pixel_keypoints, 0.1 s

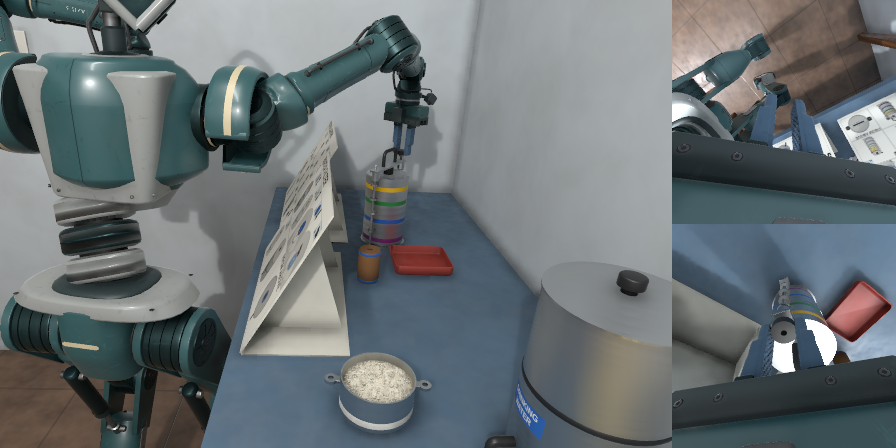R 179 -202 1254, -6 92 38, 73 30 -61, 25. L -450 -245 1078, -5 93 37, 70 -23 68, 18. Base. Camera 521, 5 -93 -38

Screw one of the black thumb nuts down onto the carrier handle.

R570326503560391500569395505 L302262500 B500500500
